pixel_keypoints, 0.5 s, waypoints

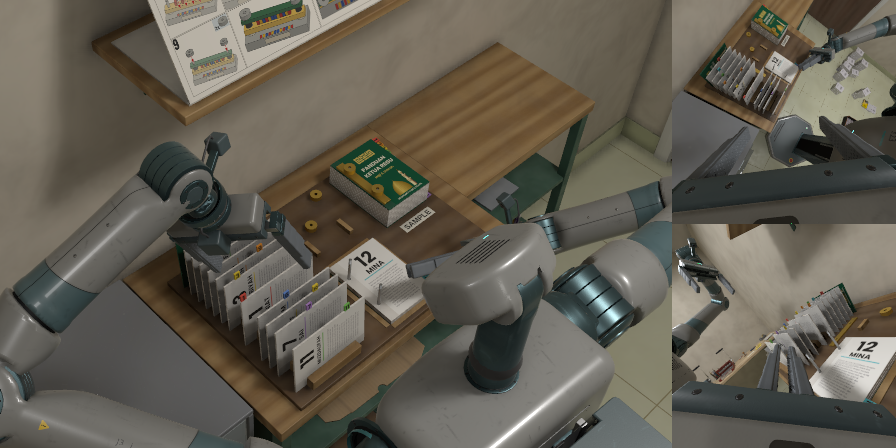R 143 83 1791, -94 23 -23, -24 0 97, 13. L -109 52 1421, 32 42 85, 94 -6 -33, 128. Base. Camera 1512, 5 -67 -74

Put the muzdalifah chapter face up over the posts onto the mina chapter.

R601518483555583485545572482 L388501500 B500500500
